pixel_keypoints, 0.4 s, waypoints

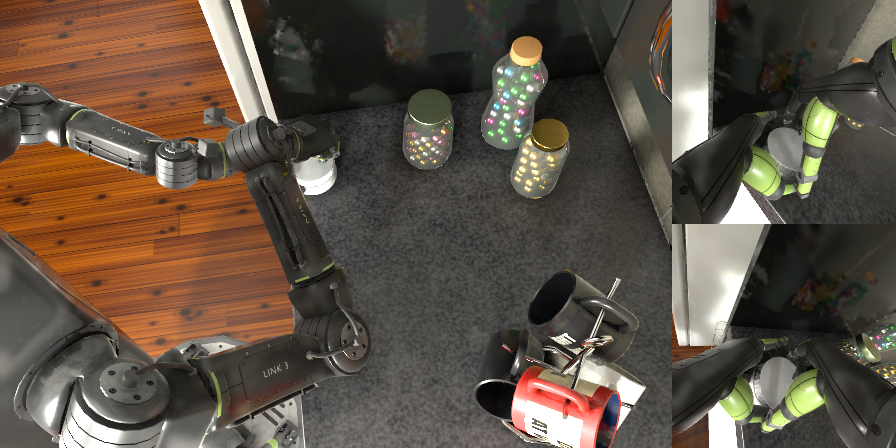R -45 -108 1057, 9 44 89, 56 -76 32, 69, tips 14 -10 123, 15 104 124, 7 44 74, -10 40 66, -21 39 59. L -49 -97 1075, 84 48 27, -40 87 -30, 91, tips 16 -8 125, 26 -133 108, 6 -94 125, -9 -41 59, -21 -40 53. Camera 942, -9 -44 -90

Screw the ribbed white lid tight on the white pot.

R462344501471441496475371507t501499501i500500500m500500499r500500500l500501499 L410364500460450502482382498t499485499i500497497m500515499r500500501l500500500
